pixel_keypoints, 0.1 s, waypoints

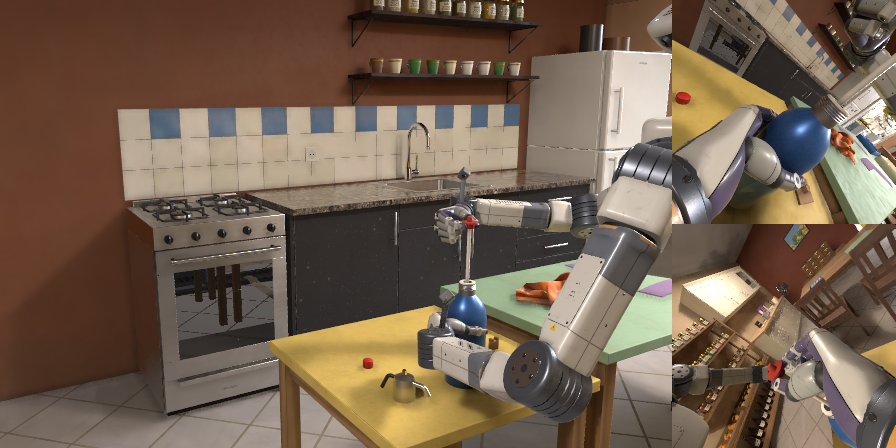R 294 4 1334, 33 24 -91, -94 7 -32, 7, tips 16 31 125, 16 61 126, 7 45 63, -10 43 56, -22 41 51. L 300 232 1375, 82 9 57, 55 16 -82, 85, tips 15 2 124, 21 -99 125, 4 -98 125, -13 -97 122, -28 -94 107. Base. Camera 641, -1 -98 -20

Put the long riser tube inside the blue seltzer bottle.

R602534512632557512624558514t501512497i501488496m500500500r500500500l501499501 L591649500643657504614639496t500481501i499506501m500506500r500505501l501502501 B500500500
